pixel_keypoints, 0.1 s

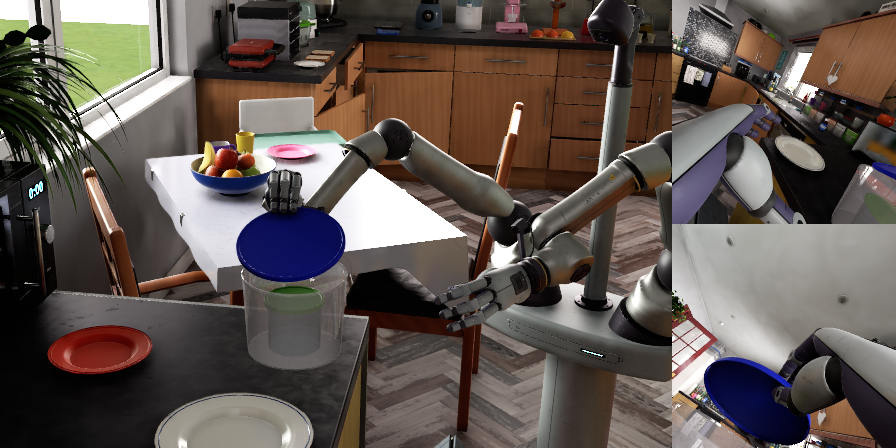R -91 -22 1802, 1 57 -82, 7 -82 -56, 0, tips 17 46 136, 23 61 138, 5 60 137, -12 58 133. L 186 132 1611, -91 33 24, 22 -10 97, 106, tips 17 32 124, 31 -134 125, 5 -135 125, -20 -134 121. Camera 846, 1 -94 -35

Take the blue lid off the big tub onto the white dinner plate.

R458416494453467491454453492t501517493i499487495m500495498r500497499 L699575493632600488634626487t500500500i500500499m500500500r500500500
